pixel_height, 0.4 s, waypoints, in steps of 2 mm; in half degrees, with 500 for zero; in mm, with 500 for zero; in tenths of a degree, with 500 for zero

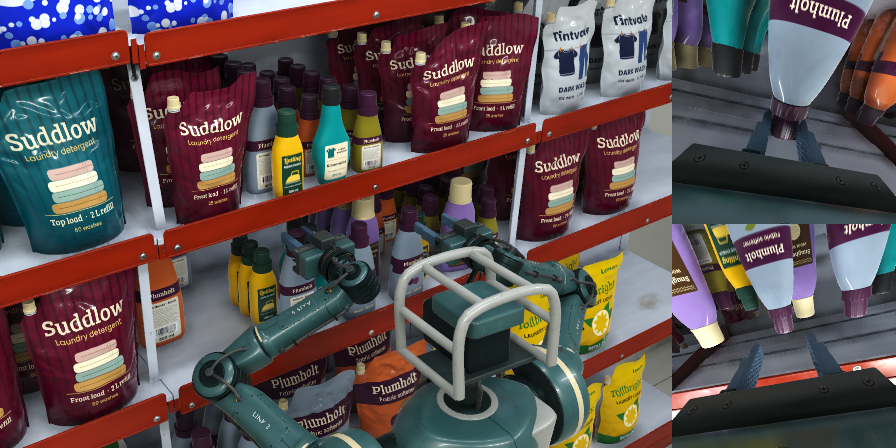R 202 868 1629, -56 0 83, -83 0 -56, 60. L -74 846 1538, -57 0 82, -82 0 -57, 33. Base. Camera 2121, 0 47 88, 100 0 0

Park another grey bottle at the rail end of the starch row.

R432223627501500501500 L295244627500500500468 B500500500
